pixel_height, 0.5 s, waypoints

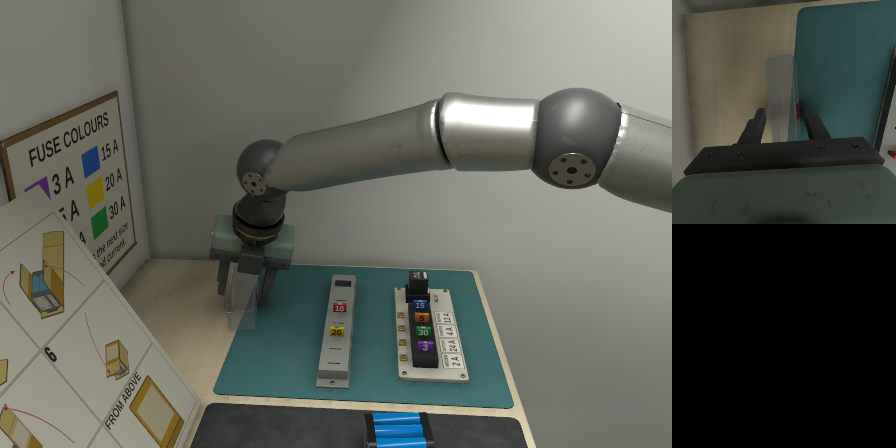R -133 435 819, -22 92 32, 98 20 9, 53. Camera 464, 0 37 93, 100 -1 0

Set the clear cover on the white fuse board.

R243288029499501501484
